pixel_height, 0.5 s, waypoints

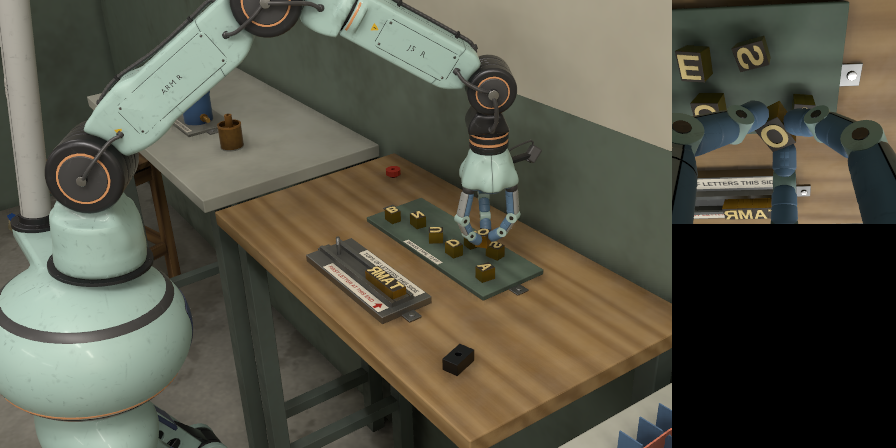R 196 674 1173, 0 100 0, -2 0 -100, 18, tips 0 -21 146, 8 4 145, -19 11 146. Base. Camera 756, -4 48 88, 100 8 0

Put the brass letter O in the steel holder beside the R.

R444234083500397500486t500506498i495497498m507494496 B500500500
